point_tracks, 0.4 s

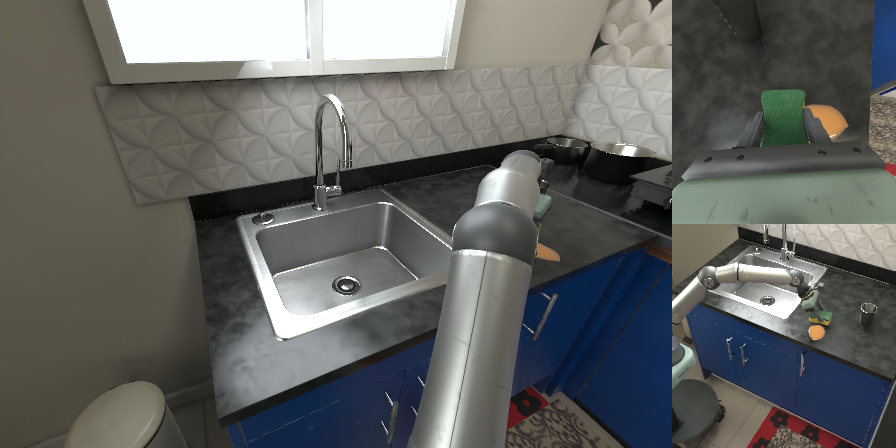R 500 -6 822, 46 51 73, 61 41 -68, 54. Base. Camera 1315, 0 -86 -51
0: (520.9, 195.0, 0.735)
1: (508.4, 215.4, 0.847)
2: (536.6, 226.4, 0.797)
base: (0.000, 0.000, 0.000)

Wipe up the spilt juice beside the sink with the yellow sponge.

0: (517.9, 202.1, 0.746)
1: (506.3, 221.5, 0.858)
2: (533.3, 232.5, 0.809)
